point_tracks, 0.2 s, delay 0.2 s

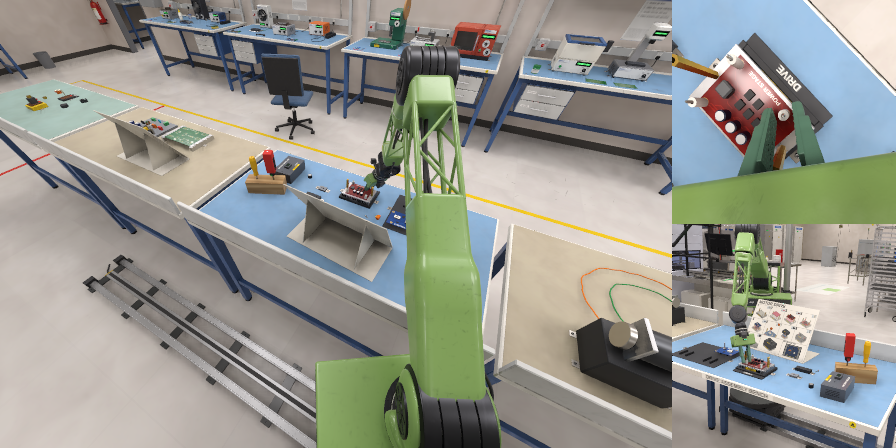R 163 -180 1273, -24 31 92, 85 -39 35, 22. Base. Camera 852, 0 -68 -74
0: (376.7, 175.9, 1.162)
1: (363.9, 188.7, 1.265)
2: (370.7, 185.8, 1.280)
base: (0.000, 0.000, 0.000)

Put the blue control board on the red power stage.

0: (377.3, 172.2, 1.147)
1: (364.4, 185.5, 1.250)
2: (371.2, 182.6, 1.265)
